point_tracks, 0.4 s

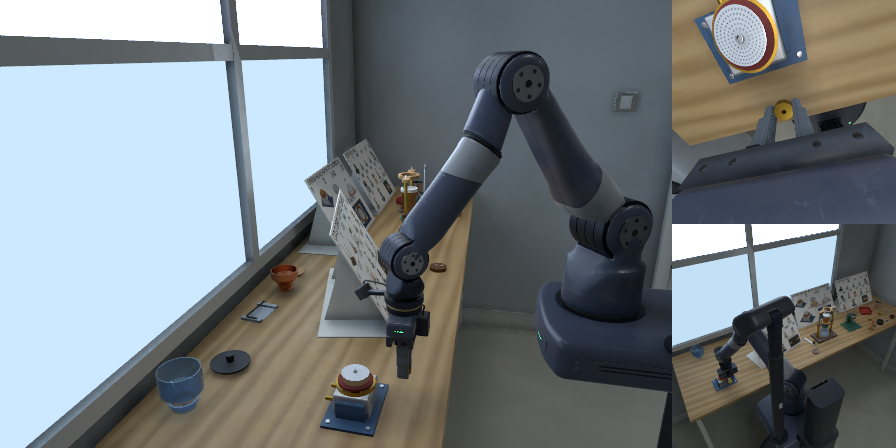R 128 267 935, 5 95 32, 28 -32 91, 25. Base. Camera 1420, -4 -95 -31
0: (403.1, 308.2, 0.897)
1: (401.5, 372.5, 0.915)
2: (405.2, 358.7, 0.955)
base: (0.000, 0.000, 0.000)

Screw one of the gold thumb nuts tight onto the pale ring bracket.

0: (403.1, 308.3, 0.897)
1: (402.6, 368.7, 0.926)
2: (404.2, 362.5, 0.944)
base: (0.000, -0.014, 0.000)
